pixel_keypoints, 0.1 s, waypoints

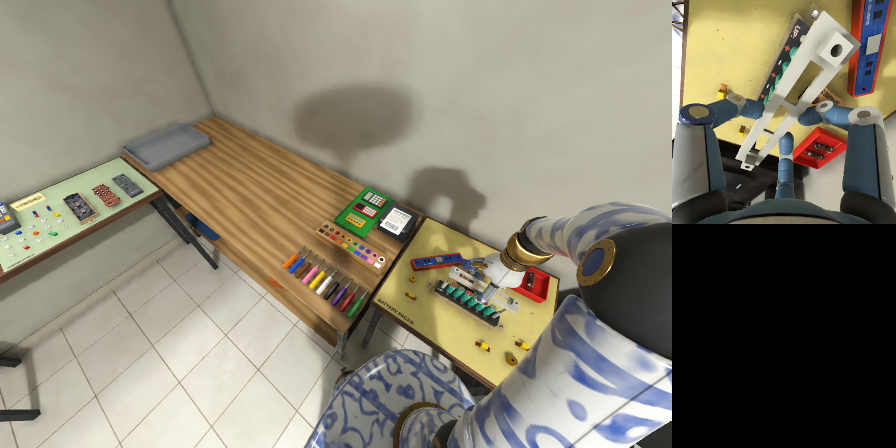R 414 178 634, 3 62 78, 60 -64 48, 36, tips 0 -31 133, 18 15 130, -19 14 131. Base. Camera 1505, 0 -63 -77

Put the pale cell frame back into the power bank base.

R667563503641602508646585497t500509496i497494497m502493498 B500501500
